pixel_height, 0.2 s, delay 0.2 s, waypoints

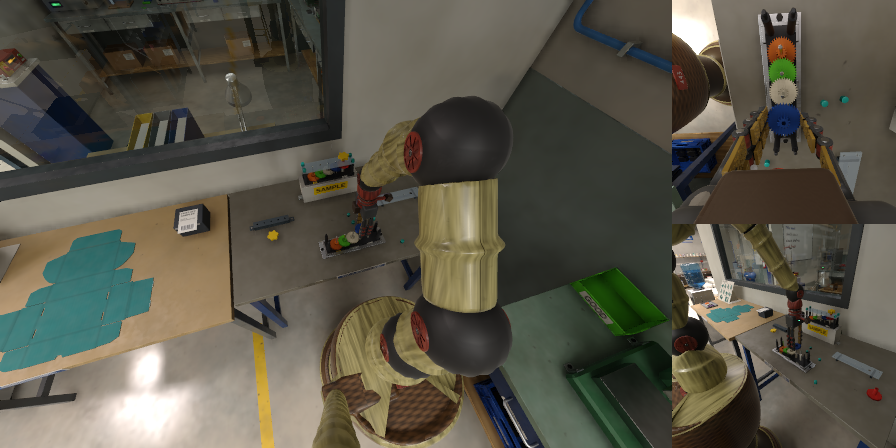R 106 772 481, 0 100 0, -28 0 96, 51. Base. Camera 891, 0 84 54, 100 0 0

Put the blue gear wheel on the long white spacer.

R361227112501500499491 B501500500
